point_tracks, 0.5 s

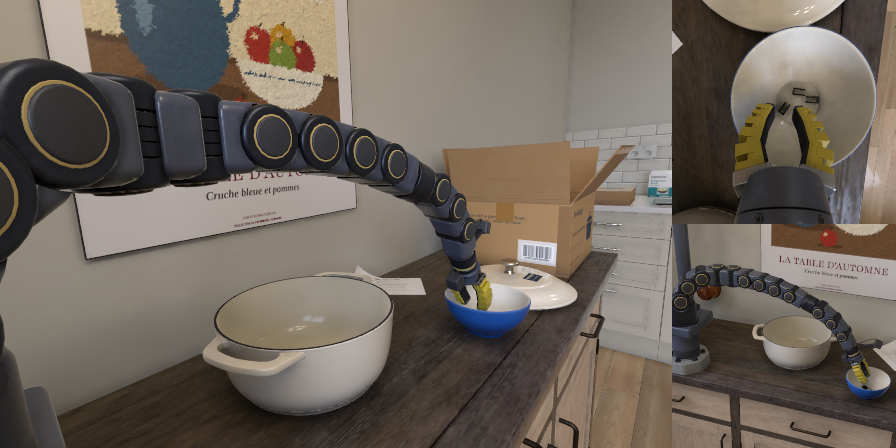R 259 141 652, 37 78 51, 65 17 -74, 22. Camera 327, -6 -98 -17
0: (460.0, 250.9, 0.591)
1: (461.4, 293.8, 0.667)
2: (482.3, 301.2, 0.637)

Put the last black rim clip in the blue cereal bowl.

0: (454.5, 196.4, 0.559)
1: (444.6, 244.8, 0.655)
2: (492.8, 256.8, 0.586)
